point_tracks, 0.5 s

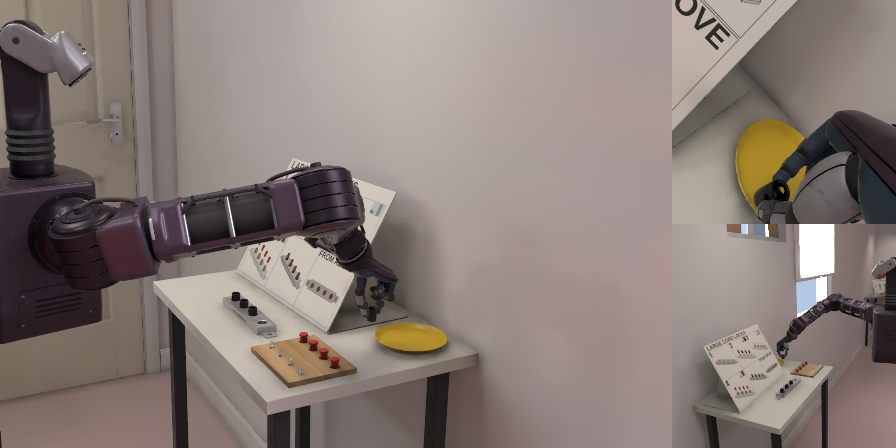R 66 156 1418, -2 97 26, 81 -14 57, 6, tips 13 26 105, 13 52 105, 6 37 58, -8 34 52, -18 33 47. Base. Camera 583, 2 -97 -25
0: (373.0, 245.4, 1.387)
1: (365.6, 309.8, 1.411)
2: (376.7, 307.0, 1.426)
3: (0.013, 0.026, 0.105)
4: (0.013, 0.052, 0.105)
5: (0.006, 0.037, 0.058)
6: (-0.008, 0.034, 0.052)
7: (-0.018, 0.033, 0.047)
base: (0.000, 0.000, 0.000)

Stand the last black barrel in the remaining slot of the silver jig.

0: (304.1, 240.7, 1.409)
1: (299.9, 304.2, 1.432)
2: (306.8, 301.3, 1.448)
3: (0.013, 0.031, 0.104)
4: (0.014, 0.047, 0.104)
